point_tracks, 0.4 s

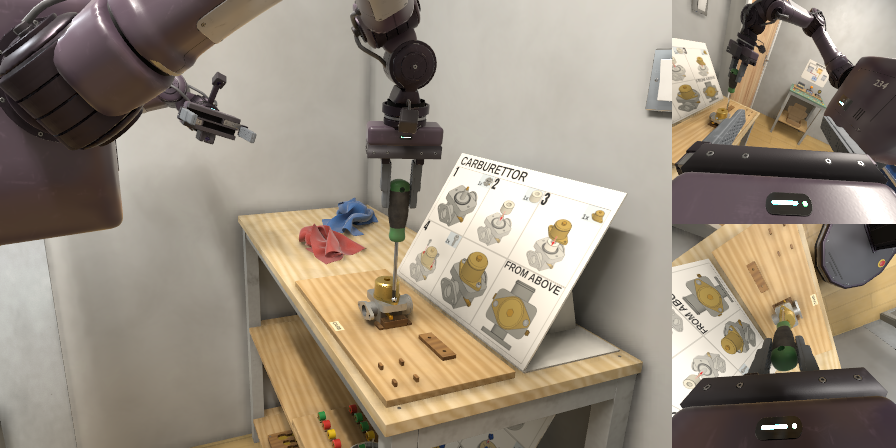R 101 -39 821, -2 92 40, -100 -1 -2, 32. L -219 -185 997, 46 32 -83, -83 -19 -53, 110. Base. Camera 427, 1 -96 -28
0: (403.5, 123.6, 0.773)
1: (414.4, 198.6, 0.821)
2: (381.7, 198.1, 0.821)
10: (206.3, 118.1, 1.096)
11: (189.1, 117.0, 0.962)
12: (252.4, 136.8, 1.031)
base: (0.000, 0.000, 0.000)

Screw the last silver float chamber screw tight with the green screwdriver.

0: (411.5, 123.1, 0.781)
1: (402.5, 197.0, 0.830)
2: (396.1, 199.2, 0.815)
10: (206.3, 118.0, 1.096)
11: (189.0, 116.8, 0.962)
12: (252.4, 136.6, 1.031)
